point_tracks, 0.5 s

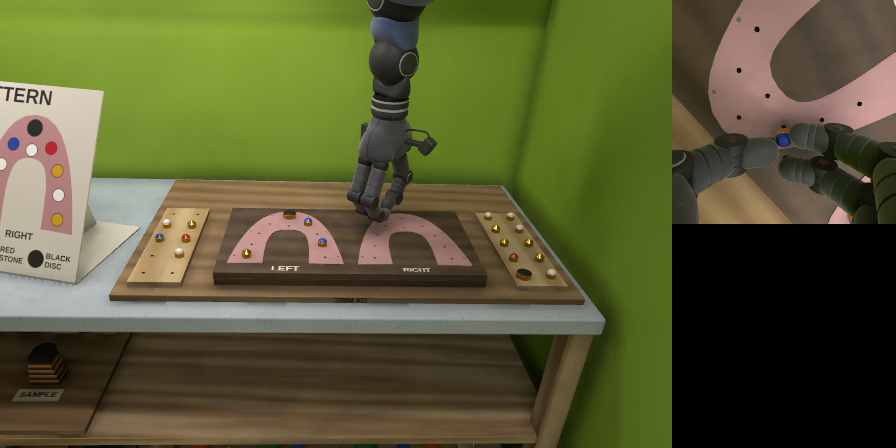R 80 -20 946, -3 88 47, -62 35 -70, 4, tips 0 -16 159, 15 13 160, -15 7 160. Base. Camera 484, 4 -88 -47
0: (385.4, 147.3, 0.889)
1: (383.8, 209.3, 0.954)
2: (376.3, 213.8, 0.938)
3: (0.000, -0.016, 0.159)
4: (0.015, 0.013, 0.160)
5: (-0.015, 0.007, 0.160)
base: (0.000, 0.000, 0.000)

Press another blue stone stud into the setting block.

0: (385.7, 150.7, 0.891)
1: (383.9, 212.6, 0.955)
2: (377.4, 216.6, 0.941)
3: (0.000, -0.015, 0.158)
4: (0.015, 0.012, 0.159)
